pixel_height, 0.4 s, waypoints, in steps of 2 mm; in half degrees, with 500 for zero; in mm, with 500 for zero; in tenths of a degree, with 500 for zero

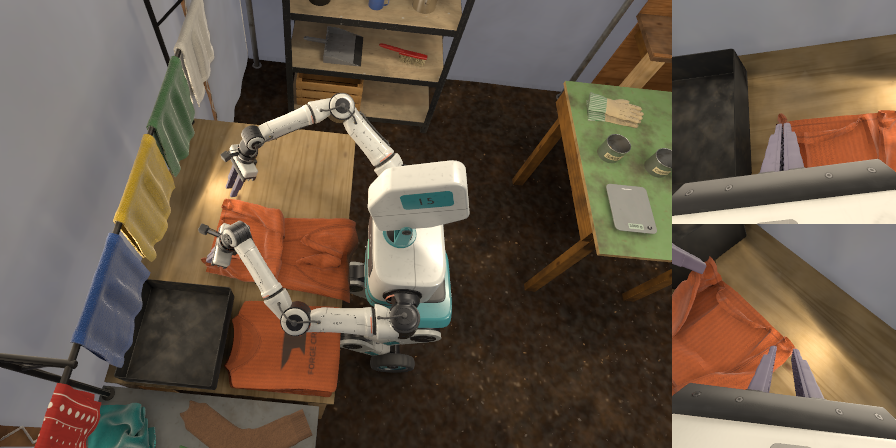R -297 1398 841, -37 90 -21, -48 1 87, 29. L -339 1408 577, -46 88 6, 8 -3 100, 2. Base. Camera 2304, 5 89 45, 100 -6 0

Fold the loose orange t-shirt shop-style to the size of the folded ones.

R231189453500500500500 L210254445500501499498 B499500500
